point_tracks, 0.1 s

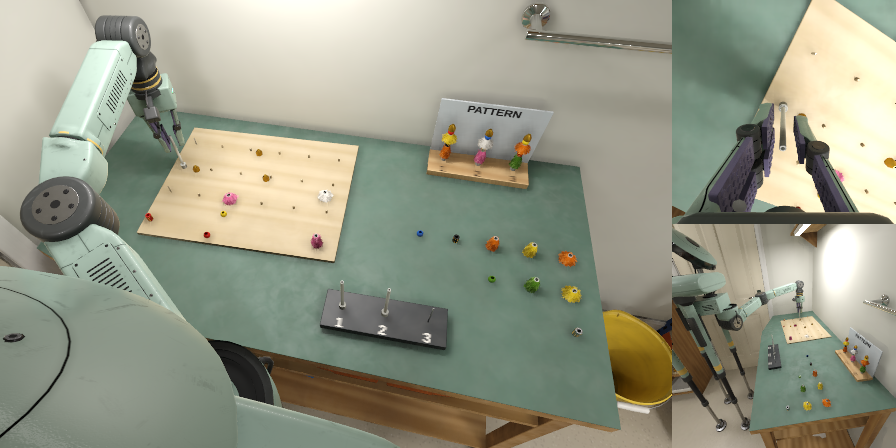R -374 -193 931, 2 58 82, 96 -25 15, 19. Base. Camera 738, -2 -57 -82
0: (150.8, 94.7, 0.833)
1: (162.8, 140.3, 0.929)
2: (180.1, 136.5, 0.934)
base: (0.000, 0.000, 0.000)

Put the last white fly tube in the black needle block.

0: (150.8, 94.7, 0.833)
1: (167.0, 139.4, 0.930)
2: (175.9, 137.5, 0.933)
